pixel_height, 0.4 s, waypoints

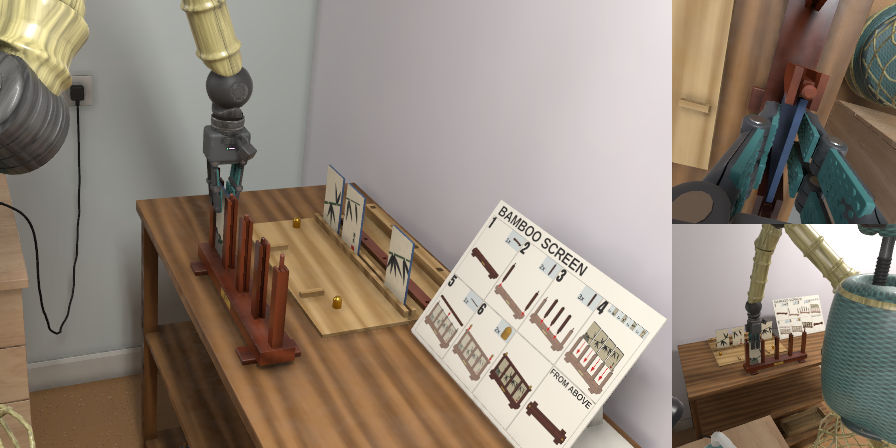R -155 682 1499, 0 100 0, -92 -1 -39, 19. Base. Camera 849, 4 43 90, 99 -10 0

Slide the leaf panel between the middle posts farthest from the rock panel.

R223190186500500500521 B500500500
